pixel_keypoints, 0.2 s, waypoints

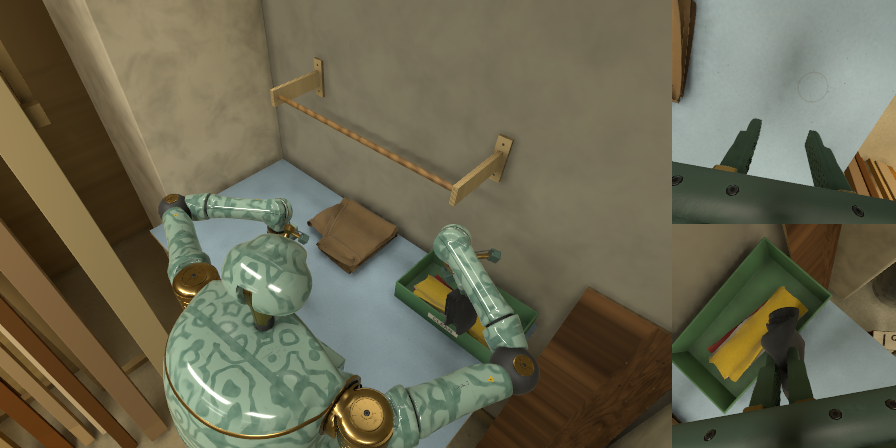R 350 174 1070, 38 62 69, 15 69 -71, 9. L -166 112 1296, 2 70 71, -63 56 -54, 49. Base. Camera 1158, -2 -71 -70

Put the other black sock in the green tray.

R630558502635587503639596508 L444512500 B500500500
